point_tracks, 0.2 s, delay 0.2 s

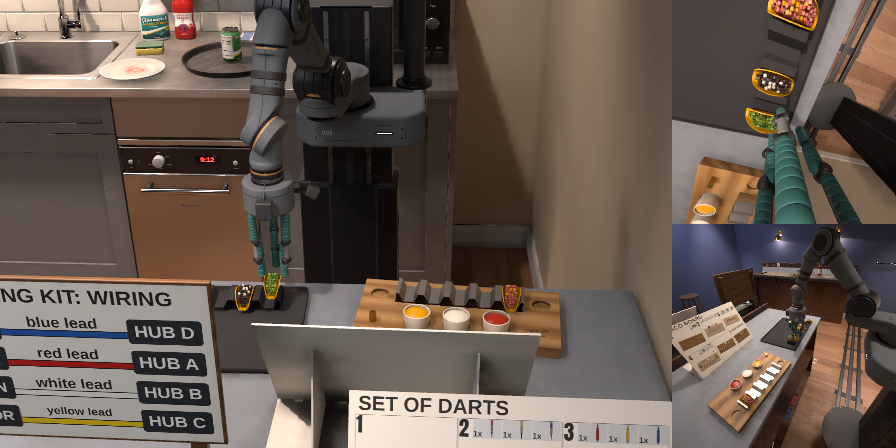R -126 87 1867, 3 88 47, -83 -24 51, 37. Base. Camera 1917, -3 -88 -48
0: (269.3, 213.7, 1.810)
1: (284.3, 269.7, 1.852)
2: (262.1, 262.3, 1.881)
base: (0.000, 0.000, 0.000)

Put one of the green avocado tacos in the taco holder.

0: (312.2, 202.2, 1.790)
1: (325.6, 259.2, 1.833)
2: (304.0, 251.8, 1.861)
